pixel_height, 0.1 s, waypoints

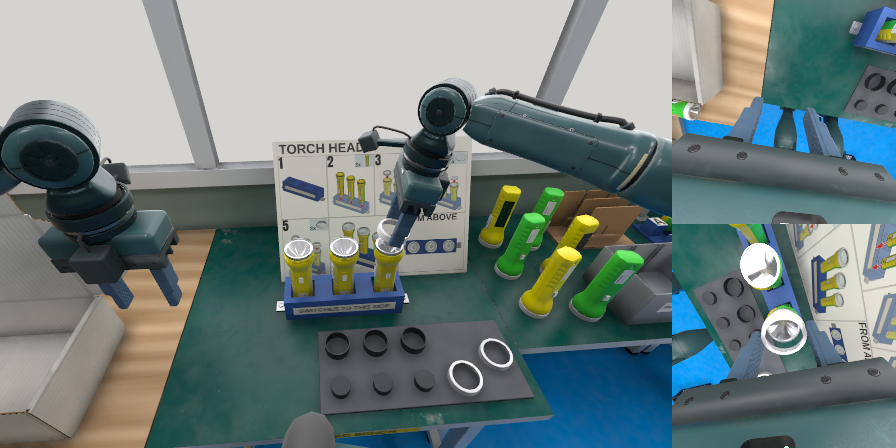R 101 347 404, -20 98 2, 6 0 100, 54. L -240 330 249, 0 100 0, 100 0 6, 52. Base. Head -4 40. Camera 550, 0 64 77, 100 0 0

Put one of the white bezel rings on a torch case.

R394229199500500500494 L148295221 B500500500 E501500
